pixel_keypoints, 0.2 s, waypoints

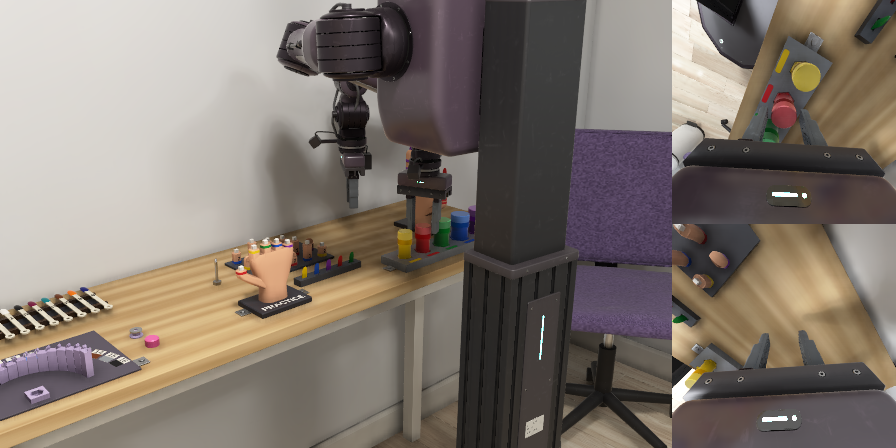R 39 -57 1787, 1 95 32, -10 -31 94, 41. L 194 4 1661, 1 95 31, -89 -14 44, 45. Base. Camera 1364, -1 -95 -31

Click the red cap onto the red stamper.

R515390500517468500514458500 L587423500572498500599504500 B500500500
